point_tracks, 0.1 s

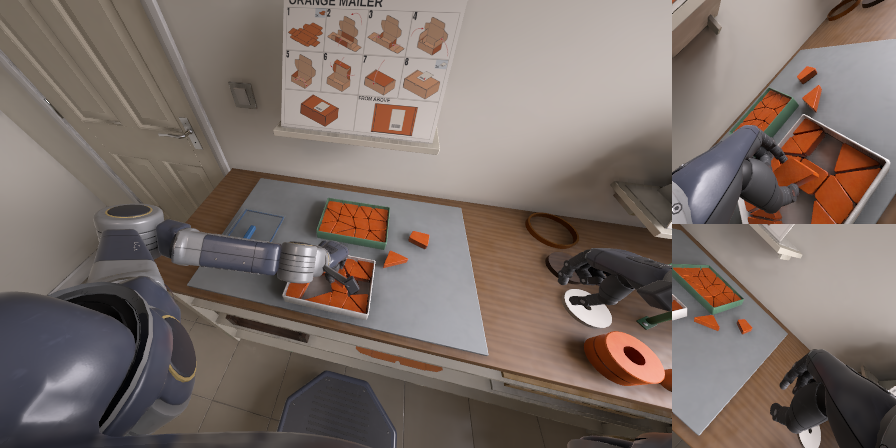R 446 123 425, 0 64 77, 5 -77 64, 12, tips 15 27 125, 15 65 125, 7 44 74, -10 40 66, -22 39 60. L 2 134 628, 1 64 76, -52 65 -55, 19, tips 14 -22 125, 15 -67 126, 7 -45 62, -10 -43 56, -22 -41 51. Base. Head 13 50. Camera 668, 0 -64 -77
0: (635.4, 254.3, 0.333)
1: (575.3, 296.3, 0.415)
2: (564.9, 280.2, 0.435)
3: (0.015, 0.027, 0.125)
4: (0.015, 0.065, 0.125)
5: (0.007, 0.044, 0.074)
6: (-0.010, 0.040, 0.066)
7: (-0.022, 0.039, 0.060)
10: (335.6, 246.9, 0.537)
11: (332.1, 276.4, 0.618)
12: (339.3, 265.7, 0.639)
13: (0.014, -0.022, 0.125)
14: (0.015, -0.067, 0.126)
15: (0.007, -0.045, 0.062)
16: (-0.010, -0.043, 0.056)
17: (-0.022, -0.041, 0.051)
base: (0.000, 0.000, 0.000)
head: (0.227, 0.872)

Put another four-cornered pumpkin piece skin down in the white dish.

0: (635.2, 254.4, 0.333)
1: (575.2, 296.3, 0.415)
2: (564.8, 280.3, 0.435)
3: (0.015, 0.028, 0.125)
5: (0.007, 0.044, 0.075)
10: (321.3, 244.8, 0.542)
11: (321.1, 272.4, 0.627)
12: (325.2, 265.7, 0.641)
13: (0.015, -0.035, 0.122)
14: (0.017, -0.054, 0.123)
15: (0.007, -0.045, 0.063)
17: (-0.021, -0.041, 0.051)
base: (0.000, 0.000, -0.001)
